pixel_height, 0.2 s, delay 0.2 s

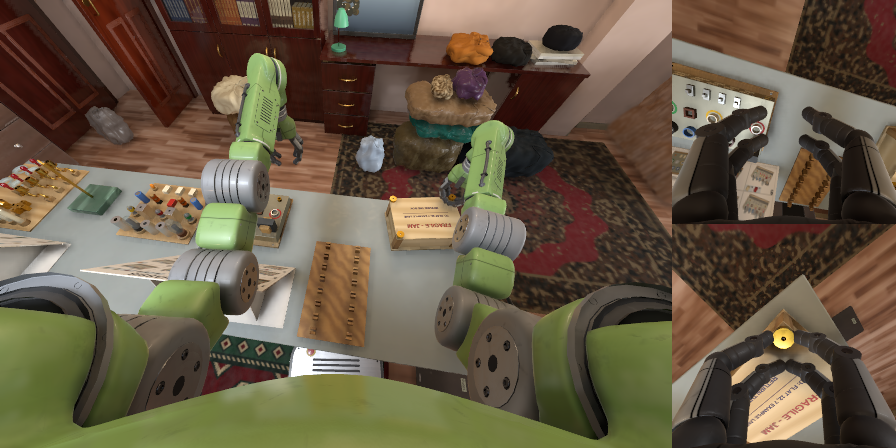R 407 635 493, 0 100 0, 71 0 -70, 19, tips 19 -17 146, 18 17 147, -18 8 144, -18 -6 143. L -165 525 581, 0 100 0, 99 0 11, 38, tips 19 27 147, 18 -27 147, -18 -27 146, -18 27 146. Base. Camera 747, 0 85 52, 100 0 0

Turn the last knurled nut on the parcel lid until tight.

R451198116501462500505t500498500i500503500m500503500r500498501 L286157223500500500501t500500500i500499500m500500500r500499500 B500500500
